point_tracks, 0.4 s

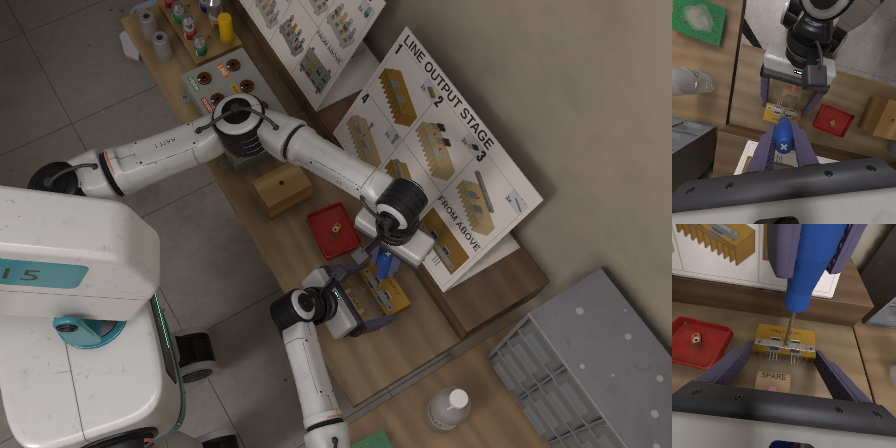R 74 142 1461, 58 -3 82, 51 79 -33, 112. L 90 74 1325, -4 41 91, -81 -55 21, 27. Base. Camera 1415, 4 -41 -91
0: (337.5, 300.1, 1.363)
1: (354.8, 266.6, 1.483)
2: (389.0, 320.5, 1.439)
10: (391.2, 238.2, 1.215)
11: (373.6, 256.4, 1.330)
12: (394.7, 270.7, 1.320)
base: (0.000, 0.000, 0.000)

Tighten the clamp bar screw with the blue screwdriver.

0: (337.5, 300.1, 1.363)
1: (356.1, 268.6, 1.481)
2: (387.7, 318.4, 1.440)
10: (391.1, 237.9, 1.215)
11: (383.0, 258.5, 1.328)
12: (384.7, 268.7, 1.320)
